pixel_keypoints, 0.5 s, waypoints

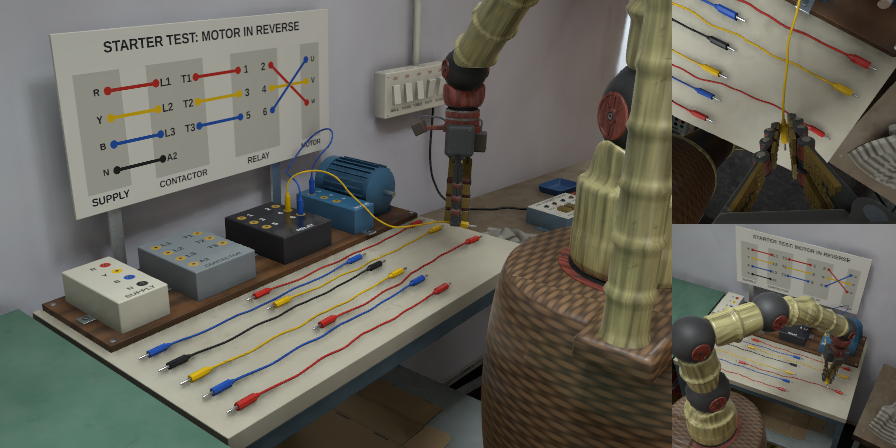R 232 -17 1402, -1 96 27, 24 -26 93, 11. Base. Camera 561, -1 -93 -35

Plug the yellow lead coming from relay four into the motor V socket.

R624366517589443512591444505 B500500500
